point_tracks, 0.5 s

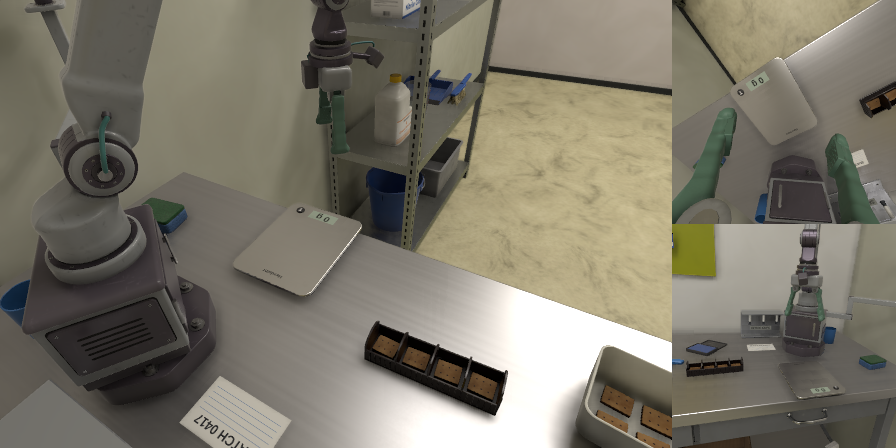R -8 -163 698, 1 76 64, 25 62 -74, 100. Camera 594, -4 -77 -64
0: (329.6, 60.3, 0.621)
1: (322.8, 116.0, 0.742)
2: (339.4, 146.7, 0.653)

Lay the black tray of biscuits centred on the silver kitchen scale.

0: (368.9, 111.1, 0.568)
1: (360.4, 164.7, 0.682)
2: (362.9, 197.5, 0.611)
